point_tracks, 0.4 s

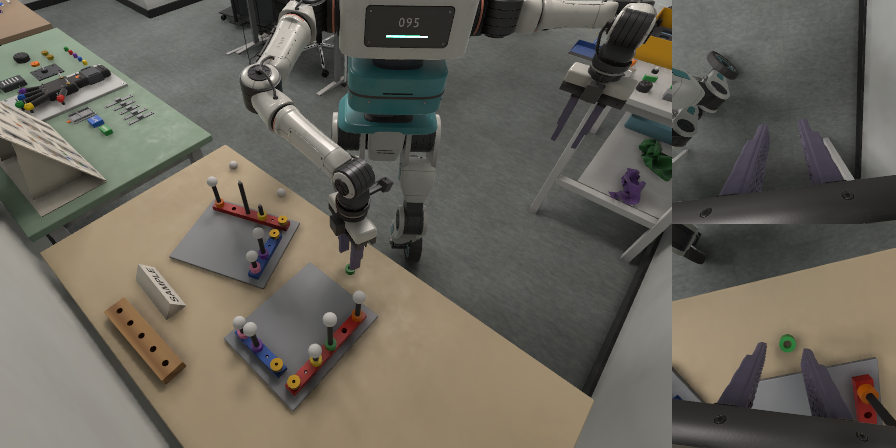R 32 76 897, -1 62 78, 45 70 -55, 45. L 565 -210 919, 0 63 77, 78 49 -40, 37. Base. Camera 804, 0 -63 -77
0: (350.4, 223.8, 0.803)
1: (342.1, 245.0, 0.915)
2: (355.0, 265.3, 0.879)
10: (591.3, 93.1, 0.827)
11: (577.5, 142.0, 0.908)
12: (553.5, 132.7, 0.931)
base: (0.000, 0.000, 0.000)

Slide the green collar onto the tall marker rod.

0: (351.7, 227.7, 0.810)
1: (343.8, 249.0, 0.921)
2: (356.4, 269.1, 0.884)
10: (591.3, 93.0, 0.827)
11: (577.4, 141.9, 0.908)
12: (553.5, 132.6, 0.931)
